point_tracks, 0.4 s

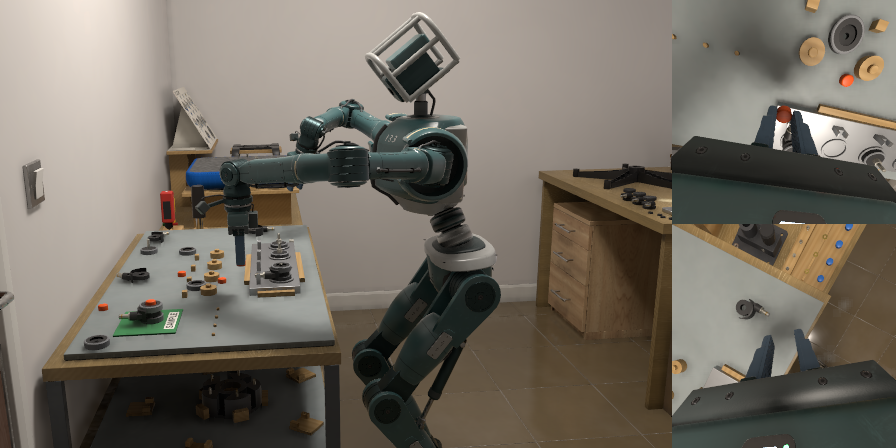R -131 -122 2223, -28 82 50, 70 -19 69, 30. L -230 82 1667, 1 97 24, -11 -24 97, 21. Base. Camera 585, -2 -97 -24
0: (303.9, 152.5, 2.163)
1: (288.5, 186.1, 2.206)
2: (299.9, 183.9, 2.240)
10: (237.2, 208.6, 1.638)
11: (239.9, 254.8, 1.687)
12: (239.4, 259.6, 1.647)
base: (0.000, 0.000, 0.000)

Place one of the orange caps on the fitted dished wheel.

0: (303.8, 152.5, 2.163)
1: (288.4, 186.1, 2.206)
2: (299.8, 183.8, 2.240)
10: (268.1, 201.3, 1.678)
11: (270.3, 247.8, 1.716)
12: (270.3, 250.0, 1.697)
